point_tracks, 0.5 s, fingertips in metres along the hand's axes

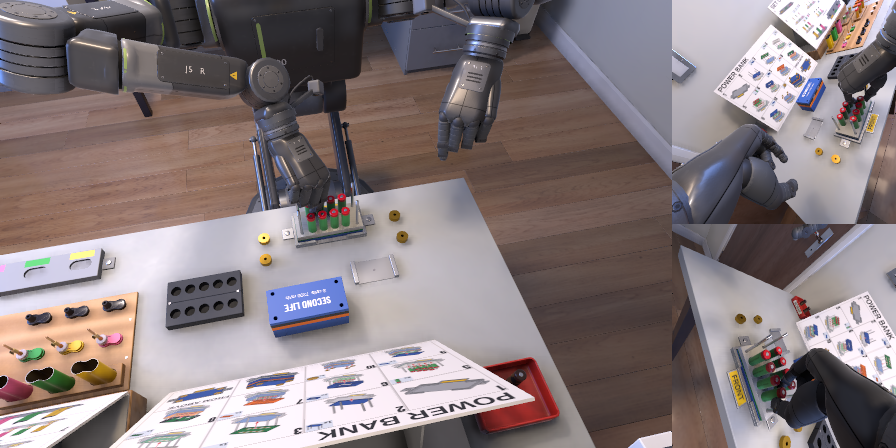R -52 -34 768, -10 71 69, 70 54 -46, 4, tips 17 33 124, 18 59 126, 7 45 63, -10 43 56, -22 42 50. L 178 -128 675, 3 58 82, 37 -76 53, 15, tips 15 -26 124, 15 -68 125, 6 -43 74, -10 -40 66, -21 -39 59. Base. Camera 669, -3 -58 -82
0: (310.4, 149.3, 0.685)
1: (302.4, 200.8, 0.774)
2: (311.2, 207.6, 0.763)
3 thumb: (0.017, 0.033, 0.124)
4 index: (0.018, 0.059, 0.126)
5 middle: (0.007, 0.045, 0.063)
6 ring: (-0.010, 0.043, 0.056)
7 little: (-0.022, 0.042, 0.050)
10: (462.1, 79.3, 0.577)
11: (448.6, 136.3, 0.684)
12: (443.5, 150.6, 0.666)
13 thumb: (0.015, -0.026, 0.124)
14 index: (0.015, -0.068, 0.125)
15 middle: (0.006, -0.043, 0.074)
16 ring: (-0.010, -0.040, 0.066)
17 little: (-0.021, -0.039, 0.059)
base: (0.000, 0.000, 0.000)

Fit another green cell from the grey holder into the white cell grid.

0: (310.4, 149.0, 0.684)
1: (301.1, 199.5, 0.775)
2: (312.5, 208.5, 0.760)
3 thumb: (0.016, 0.027, 0.124)
4 index: (0.016, 0.066, 0.126)
5 middle: (0.007, 0.044, 0.067)
6 ring: (-0.010, 0.043, 0.059)
7 little: (-0.022, 0.041, 0.053)
10: (462.1, 79.4, 0.577)
11: (448.6, 136.4, 0.684)
12: (443.5, 150.6, 0.666)
14 index: (0.015, -0.067, 0.125)
